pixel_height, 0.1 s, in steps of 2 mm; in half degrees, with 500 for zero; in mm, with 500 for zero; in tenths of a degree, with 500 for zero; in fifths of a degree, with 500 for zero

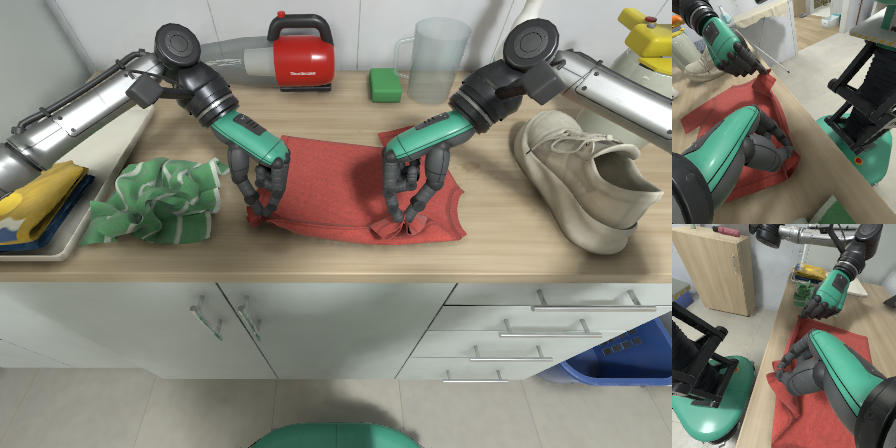R 92 335 272, -7 89 -46, -99 0 15, 0, tips 14 42 122, 17 55 124, 6 45 63, -10 43 56, -22 42 51. L -109 368 309, -5 92 -38, -99 0 14, 0, tips 15 -41 123, 17 -53 124, 6 -45 63, -10 -43 56, -22 -42 51. Base. Head 0 46. Camera 1293, 0 80 60, 100 0 0

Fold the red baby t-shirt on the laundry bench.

R405203478495495501500t507535479i508462475m500499501r500500500l500500501 L264203462493499501500t506463478i508535477m500500501r500501500l501501500 B500500500
